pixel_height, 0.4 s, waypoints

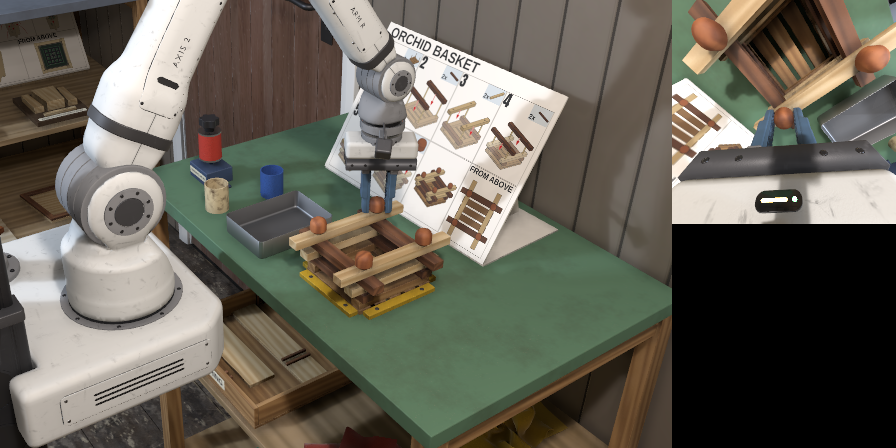R 91 738 1260, 0 100 0, -100 0 -6, 26. Base. Camera 828, 2 53 85, 100 -3 0

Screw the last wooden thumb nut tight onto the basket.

R376203090500506500474 B500500500
